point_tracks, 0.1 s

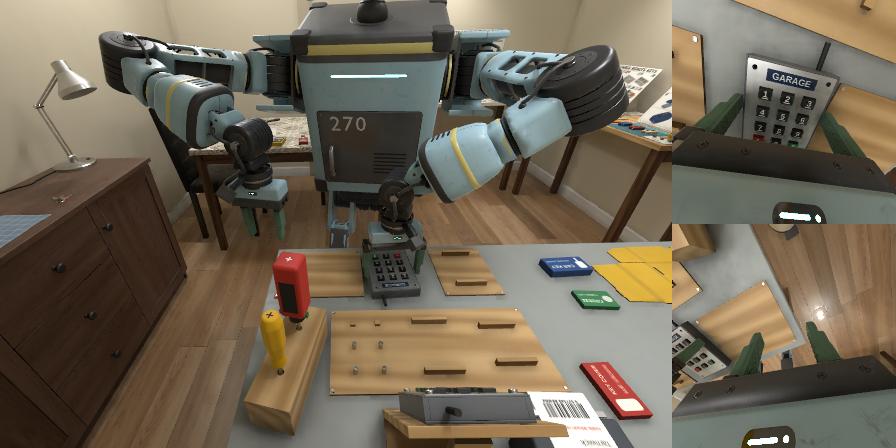R -156 17 685, 4 85 53, -97 -10 22, 60. L 131 107 719, 3 85 53, -100 6 -4, 109. Base. Camera 510, -3 -85 -53
0: (256.0, 181.5, 0.621)
1: (282.0, 232.4, 0.676)
2: (249.3, 228.8, 0.694)
10: (394.6, 225.4, 0.655)
11: (363.7, 270.0, 0.717)
12: (417.7, 266.5, 0.722)
base: (0.000, 0.000, 0.000)

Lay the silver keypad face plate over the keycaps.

0: (256.1, 181.5, 0.621)
1: (282.0, 232.4, 0.676)
2: (249.4, 228.8, 0.694)
10: (394.7, 223.2, 0.652)
11: (363.4, 268.3, 0.714)
12: (418.2, 264.7, 0.719)
